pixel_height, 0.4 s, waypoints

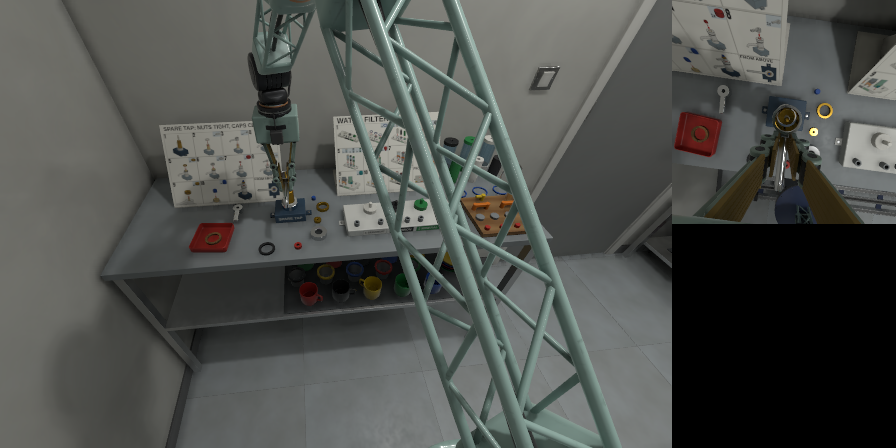R -164 562 781, 0 100 0, 99 0 11, 17. Camera 737, 0 69 72, 100 0 0

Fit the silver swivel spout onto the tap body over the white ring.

R286190141500500500484
